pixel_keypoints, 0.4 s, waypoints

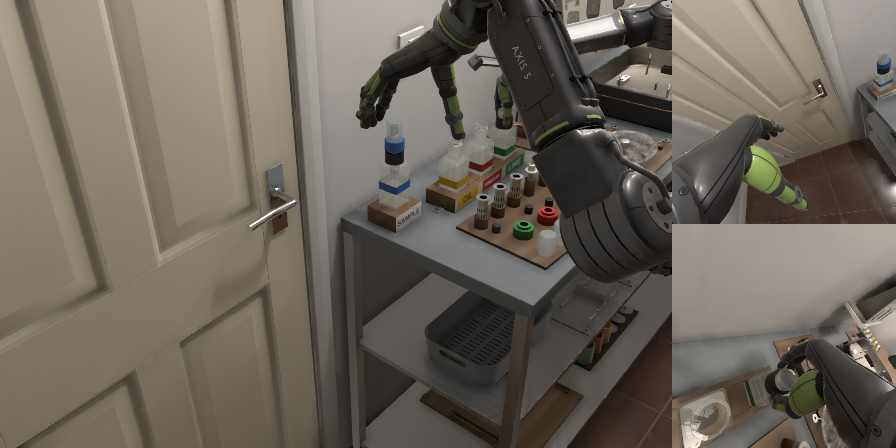R 398 -253 1641, 7 84 54, 5 -54 84, 36, tips 15 22 124, 24 73 125, 6 73 125, -10 43 56, -22 42 51. L 105 -133 912, 5 84 54, 86 25 -45, 96, tips 15 12 123, 21 -106 124, 4 -106 125, -13 -107 122, -28 -104 102. Base. Camera 831, -4 -84 -54

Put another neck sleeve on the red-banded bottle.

R670266500668347497664331502t500495500i500504500m500505500r500497503l500499502 L580213500 B500500500
